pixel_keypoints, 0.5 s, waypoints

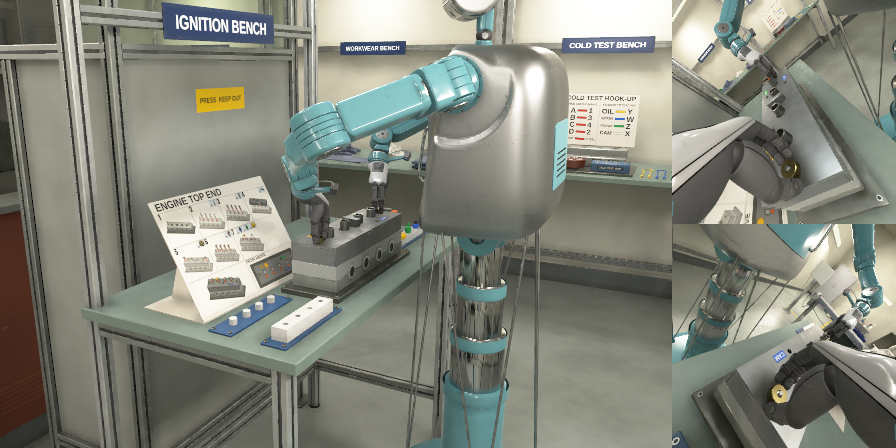R 132 -50 1884, 0 97 25, -22 24 -94, 29, tips 15 25 124, 24 69 125, 7 68 125. L -45 31 1568, 0 97 24, -25 23 -94, 29, tips 15 -25 125, 24 -69 125, 7 -69 125. Base. Camera 572, 0 -97 -25

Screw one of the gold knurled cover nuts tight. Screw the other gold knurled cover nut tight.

R543416499536471499549476500t500500500i500500500m500501500 L481447500486520505477514497t500500500i500500500m500500500
